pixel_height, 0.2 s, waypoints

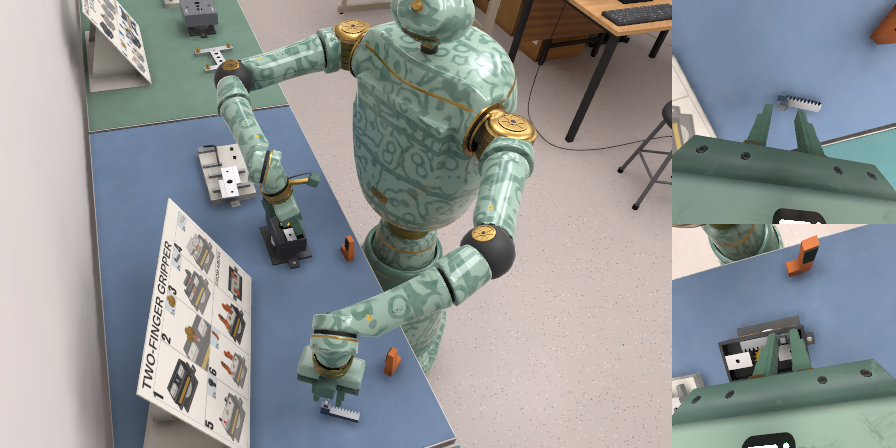R -29 950 921, 33 94 11, 33 -1 -94, 17. L 50 978 505, 0 100 -1, 97 0 -24, 32. Base. Camera 1040, 5 71 70, 100 -7 0

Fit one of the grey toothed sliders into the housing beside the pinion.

R296225090500500500511 L327396063 B500500500
